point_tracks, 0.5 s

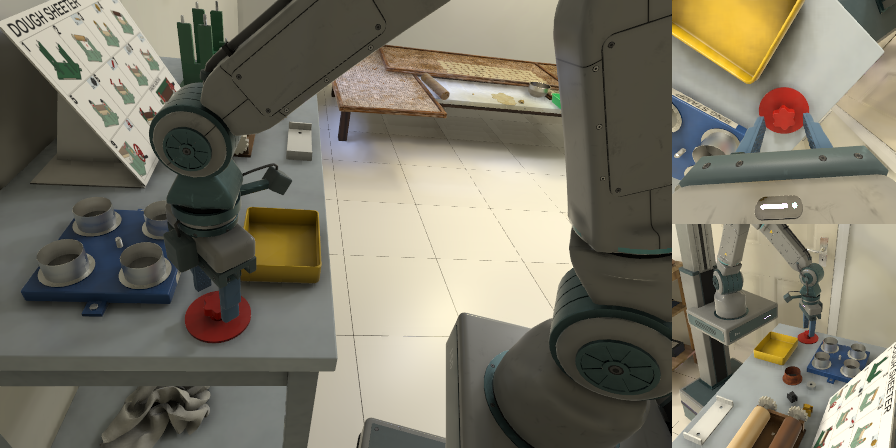R -151 90 505, -12 79 61, 69 50 -52, 54. Base. Camera 438, 11 -78 -61
0: (207.4, 218.7, 0.432)
1: (199.5, 277.4, 0.524)
2: (231.2, 312.4, 0.486)
base: (0.000, 0.000, 0.000)

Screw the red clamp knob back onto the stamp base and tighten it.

0: (208.5, 232.8, 0.443)
1: (200.5, 287.8, 0.535)
2: (231.5, 322.8, 0.497)
